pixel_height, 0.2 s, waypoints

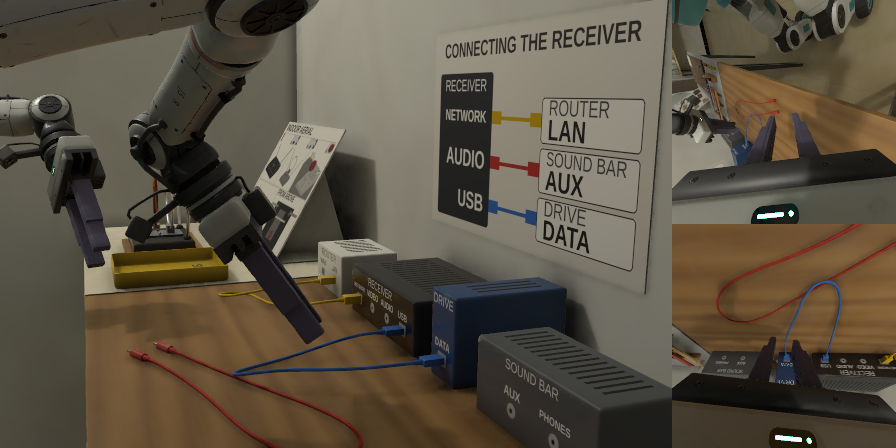R -30 254 786, 57 82 5, -9 0 100, 30. L -343 225 1029, 42 71 -57, -41 71 57, 30. Camera 338, 0 18 98, 100 0 0

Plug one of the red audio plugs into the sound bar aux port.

R295321084500535503500 L096250114500500500500
